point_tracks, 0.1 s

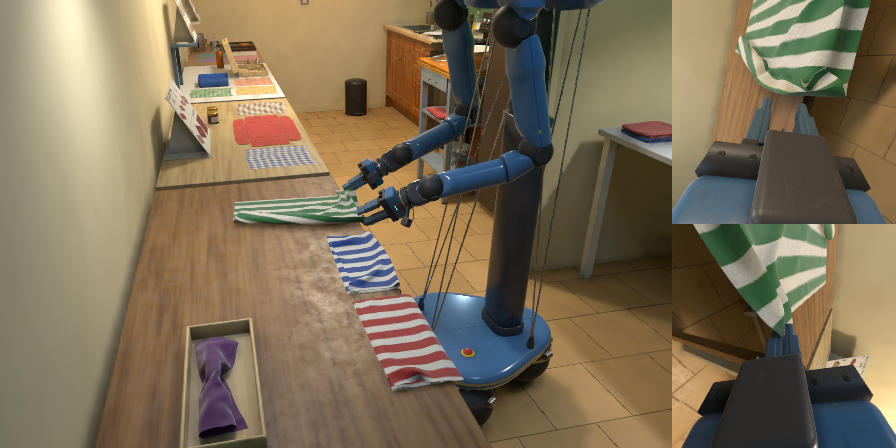R 38 -125 1966, -86 52 4, -48 -75 -45, 5. L 88 -26 1719, -85 35 39, 53 65 55, 36. Base. Camera 1540, -2 -91 -42
0: (375.3, 169.5, 1.960)
1: (347.6, 190.0, 1.971)
2: (344.3, 184.5, 1.960)
10: (398.7, 200.0, 1.672)
11: (368.2, 220.4, 1.735)
12: (359.2, 208.5, 1.704)
base: (0.000, 0.000, 0.000)

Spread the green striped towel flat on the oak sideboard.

0: (375.3, 169.4, 1.960)
1: (347.3, 189.5, 1.970)
2: (344.6, 185.0, 1.961)
10: (399.4, 200.0, 1.670)
11: (368.8, 220.4, 1.733)
12: (359.8, 208.5, 1.702)
